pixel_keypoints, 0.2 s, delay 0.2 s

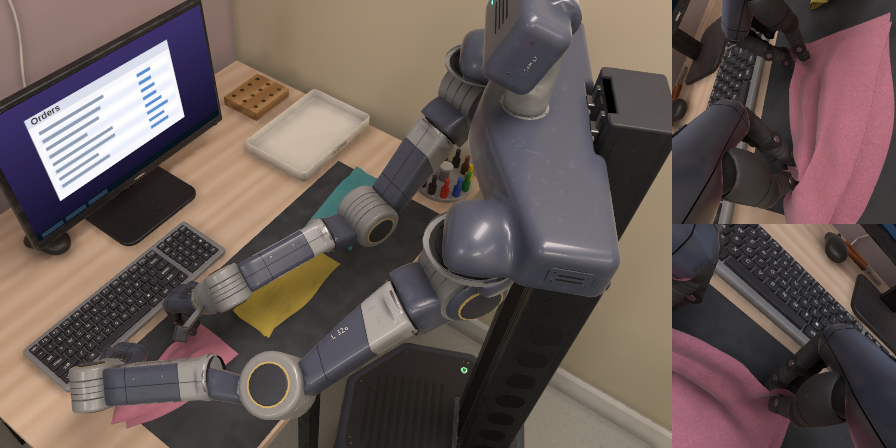R -302 212 1273, -4 67 74, -86 -40 32, 0, tips 13 37 126, 25 49 125, 4 51 126, -10 42 56, -22 41 51. L -377 302 1188, -14 66 74, -6 74 -67, 0, tips 12 -36 125, 24 -48 125, 7 -51 126, -10 -43 56, -22 -42 51. Base. Camera 1843, 4 -67 -74

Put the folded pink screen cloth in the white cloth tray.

R342598493355654493346645494t505534485i494485493m501486492r500501500l500500500 L293685491298740492301726492t507468486i495515493m498516491r500500500l500500500 B500500500
